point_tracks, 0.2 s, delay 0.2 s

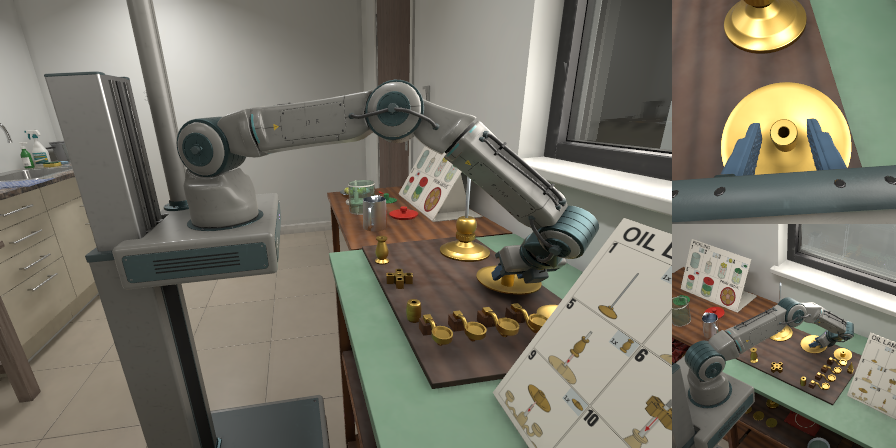R 387 112 779, 1 44 90, 100 -7 3, 45. Base. Camera 422, -6 -94 -32
0: (534.9, 253.6, 0.671)
1: (493.4, 274.1, 0.778)
2: (522.1, 271.8, 0.780)
base: (0.000, 0.000, 0.000)

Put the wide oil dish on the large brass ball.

0: (535.9, 247.6, 0.667)
1: (504.0, 268.2, 0.775)
2: (512.9, 267.5, 0.775)
